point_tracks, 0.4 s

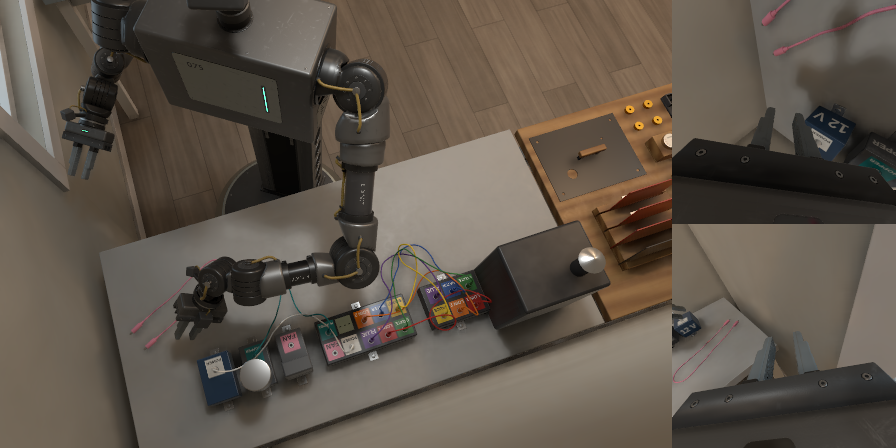R -657 -131 1421, -27 96 2, -96 -27 8, 26. L -363 265 1345, -50 71 49, 80 16 58, 26. Base. Camera 1489, 2 -33 -94
0: (90.3, 126.5, 1.418)
1: (86.3, 174.3, 1.419)
2: (69.6, 169.4, 1.423)
10: (203.7, 300.7, 1.286)
11: (193.8, 333.2, 1.358)
12: (175.6, 332.4, 1.332)
base: (0.000, 0.000, 0.000)

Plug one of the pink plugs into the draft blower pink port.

0: (90.2, 126.4, 1.418)
1: (86.3, 174.2, 1.419)
2: (69.6, 169.4, 1.423)
10: (171.5, 298.3, 1.314)
11: (161.5, 334.9, 1.373)
12: (146.4, 323.9, 1.373)
